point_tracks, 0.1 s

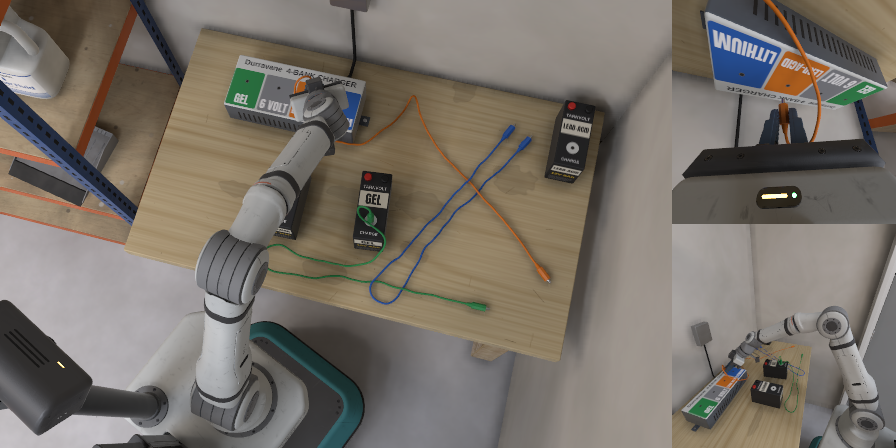R -47 -291 1544, -13 -44 89, -96 27 -1, 14. Base. Camera 1538, -6 -28 -96
0: (319.3, 103.8, 1.438)
1: (320.7, 85.4, 1.544)
2: (305.7, 89.7, 1.544)
base: (0.000, 0.000, 0.000)

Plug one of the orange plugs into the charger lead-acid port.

0: (317.7, 104.6, 1.457)
1: (314.8, 87.1, 1.563)
2: (305.9, 89.6, 1.563)
